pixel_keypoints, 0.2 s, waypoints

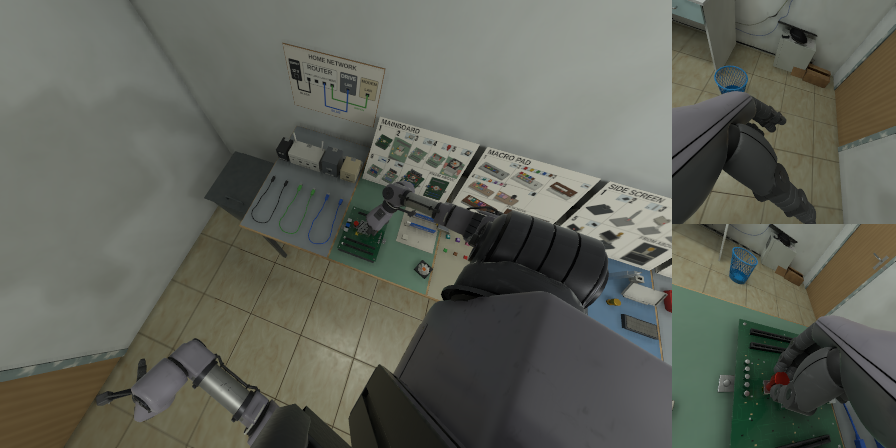R 176 26 978, 1 36 93, -76 61 -22, 13, tips 14 33 124, 22 61 125, 5 61 125, -11 40 59, -27 37 54. L -513 428 594, -70 -5 71, 2 -100 -5, 96, tips 15 12 123, 26 -105 124, 5 -106 125, -16 -106 122, -40 -102 103. Base. Camera 991, 0 -36 -93

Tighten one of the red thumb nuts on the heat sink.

R544493499541507497536509503t505533484i499482493m500484492r500501498l500501498 L312782500307707500308770500 B500500500
